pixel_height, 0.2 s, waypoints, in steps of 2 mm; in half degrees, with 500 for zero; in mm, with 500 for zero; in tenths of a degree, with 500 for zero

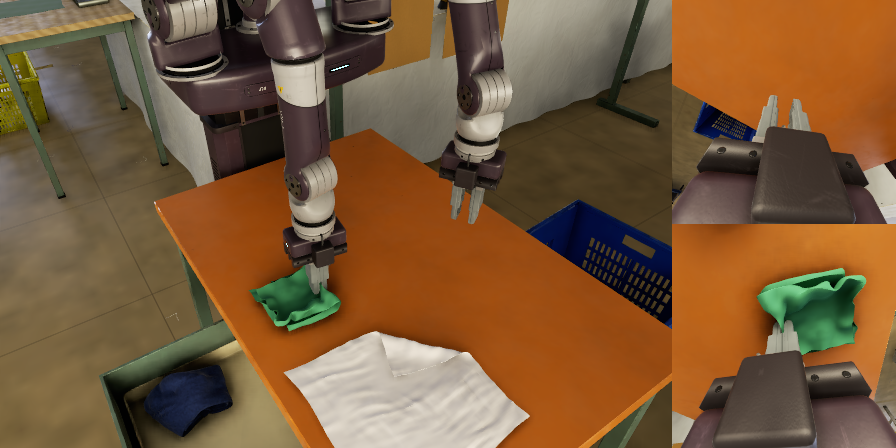R -51 652 661, 0 100 0, -92 0 -39, 3. L 210 560 737, 0 100 0, -89 0 46, 20. Base. Camera 1481, -2 62 79, 100 3 0

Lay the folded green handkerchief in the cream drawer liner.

R316271427500500501501 L463210461500499500500 B500500500
